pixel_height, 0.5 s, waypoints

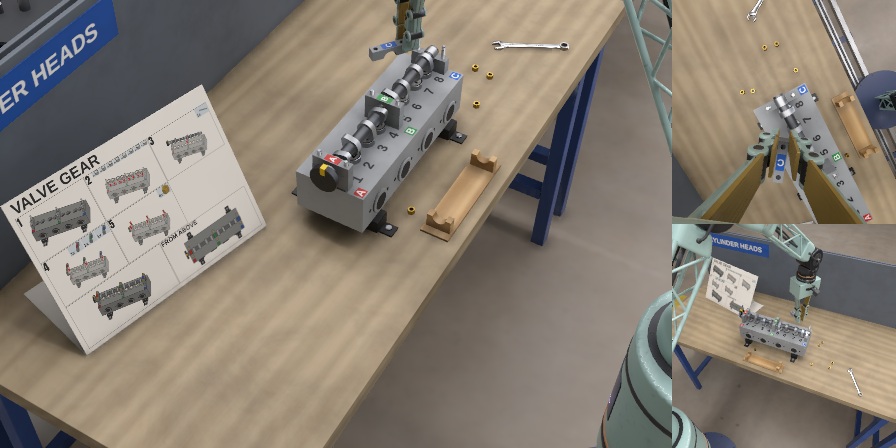R 138 1210 1591, 0 100 0, 39 0 -92, 17. Camera 1438, 0 74 67, 100 0 0

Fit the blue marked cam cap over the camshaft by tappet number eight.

R435026240500568499483
